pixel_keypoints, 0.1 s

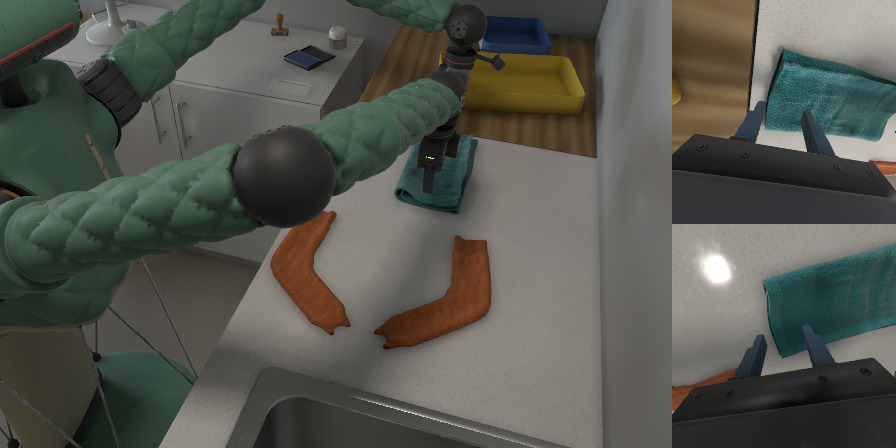R 196 -97 1264, 3 65 76, 30 -74 61, 51. L 270 -255 1442, -6 83 55, -29 51 -81, 51. Base. Camera 840, 2 -75 -66

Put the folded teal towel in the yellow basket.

R596376512587459511594423511 L619274511609356511613340510 B500500500
